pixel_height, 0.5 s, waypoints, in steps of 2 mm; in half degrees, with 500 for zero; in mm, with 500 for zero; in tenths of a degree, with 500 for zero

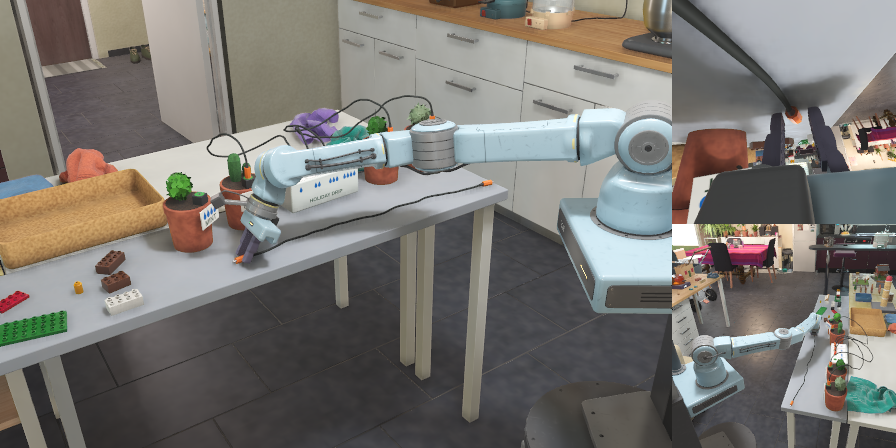R -225 705 1243, -45 86 -25, 49 0 -87, 25. Base. Camera 1484, -2 46 89, 100 4 0

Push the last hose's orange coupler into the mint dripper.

R241252387500501500475 B500500500
